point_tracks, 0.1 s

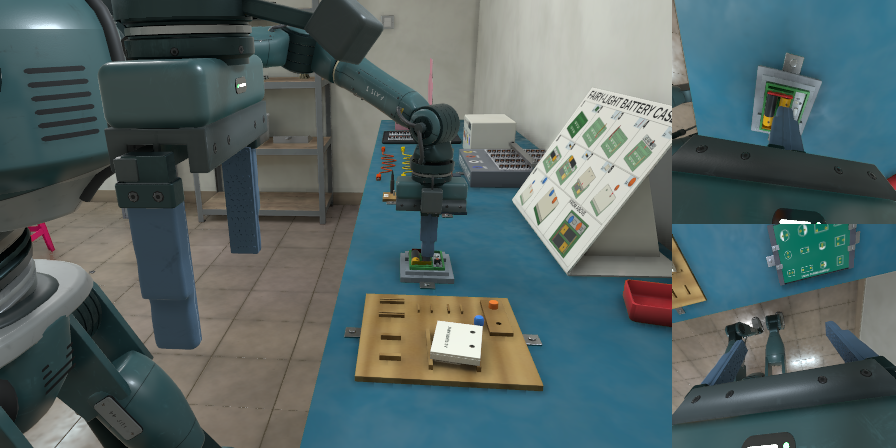R -71 28 309, 3 94 33, -11 33 -94, 110. L 155 42 882, 1 94 33, 99 3 -12, 0. Base. Camera 1172, -2 -94 -33
0: (191.9, 58.3, 0.269)
1: (245.7, 232.3, 0.370)
2: (171.8, 327.4, 0.248)
10: (430.4, 178.8, 0.842)
11: (432.7, 247.9, 0.880)
12: (420.7, 247.5, 0.883)
base: (0.000, 0.000, 0.000)

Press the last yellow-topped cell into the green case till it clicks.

0: (200.0, 58.8, 0.270)
1: (250.6, 232.4, 0.371)
2: (179.4, 326.6, 0.249)
10: (430.0, 179.4, 0.843)
11: (431.6, 248.4, 0.881)
12: (419.6, 247.9, 0.884)
base: (0.000, 0.000, -0.001)
